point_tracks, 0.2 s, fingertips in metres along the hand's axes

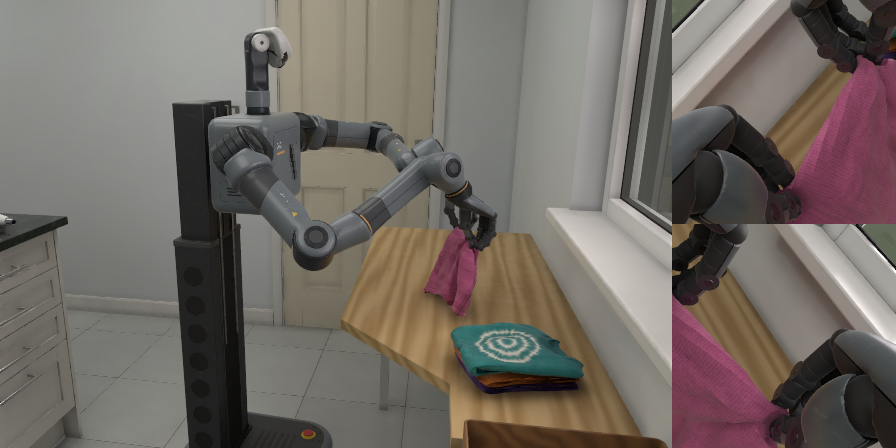R 342 47 1418, -1 97 25, 95 -7 30, 0, tips 17 45 121, 25 59 126, 6 52 123, -13 49 121. L 335 9 1565, -3 96 26, -90 -15 41, 0, tips 18 -43 121, 25 -59 126, 6 -59 125, -13 -50 121. Base. Camera 614, 0 -97 -26
0: (476.2, 194.5, 1.387)
1: (469.3, 242.3, 1.415)
2: (476.4, 241.6, 1.421)
3 thumb: (0.017, 0.045, 0.121)
4 index: (0.025, 0.059, 0.126)
5 middle: (0.006, 0.052, 0.123)
6 ring: (-0.013, 0.049, 0.121)
10: (461.5, 183.2, 1.533)
11: (453.8, 225.8, 1.569)
12: (461.0, 226.9, 1.561)
13 thumb: (0.018, -0.043, 0.121)
14 index: (0.025, -0.059, 0.126)
15 middle: (0.006, -0.059, 0.125)
16 ring: (-0.013, -0.050, 0.121)
base: (0.000, 0.000, 0.000)

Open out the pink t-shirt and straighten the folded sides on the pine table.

0: (474.6, 186.2, 1.380)
1: (469.3, 234.4, 1.409)
2: (476.5, 233.5, 1.415)
3 thumb: (0.022, 0.075, 0.103)
4 index: (0.023, 0.032, 0.113)
5 middle: (0.006, 0.044, 0.119)
6 ring: (-0.013, 0.050, 0.121)
10: (460.3, 175.1, 1.529)
11: (454.1, 218.2, 1.563)
12: (461.4, 219.0, 1.555)
13 thumb: (0.023, -0.075, 0.103)
14 index: (0.023, -0.032, 0.113)
15 middle: (0.006, -0.045, 0.119)
16 ring: (-0.013, -0.051, 0.121)
